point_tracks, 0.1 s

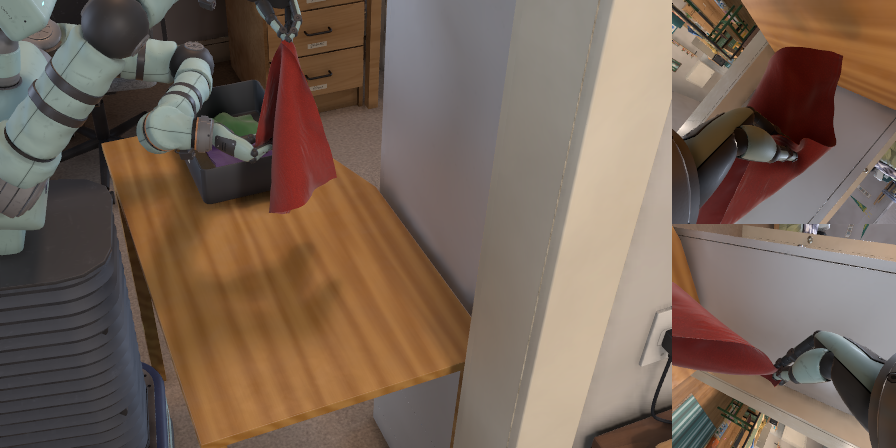R -80 -305 1389, 30 93 -22, 93 -23 30, 0, tips 13 40 104, 20 43 106, 2 38 105. L -113 -160 1550, 77 -36 53, -62 -62 48, 0, tips 11 -34 106, 18 -40 105, 4 -40 106. Base. Camera 1877, 0 -78 -63
0: (265.6, -25.5, 1.415)
1: (280.5, 38.7, 1.386)
2: (292.0, 36.7, 1.392)
3: (0.013, 0.040, 0.104)
4: (0.020, 0.043, 0.106)
5: (0.002, 0.038, 0.105)
10: (218.2, 156.5, 1.487)
11: (270.1, 132.9, 1.555)
12: (276.5, 139.1, 1.546)
13: (0.011, -0.034, 0.106)
14: (0.018, -0.040, 0.105)
15: (0.004, -0.040, 0.106)
base: (0.000, 0.000, 0.000)

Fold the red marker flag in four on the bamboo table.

0: (265.4, -25.5, 1.415)
1: (280.4, 38.7, 1.386)
2: (291.8, 36.7, 1.392)
3: (0.015, 0.061, 0.095)
4: (0.015, 0.026, 0.098)
5: (0.004, 0.033, 0.101)
10: (218.1, 156.5, 1.487)
11: (270.0, 132.8, 1.555)
12: (276.5, 139.1, 1.546)
13: (0.015, -0.060, 0.095)
14: (0.016, -0.026, 0.098)
15: (0.004, -0.031, 0.101)
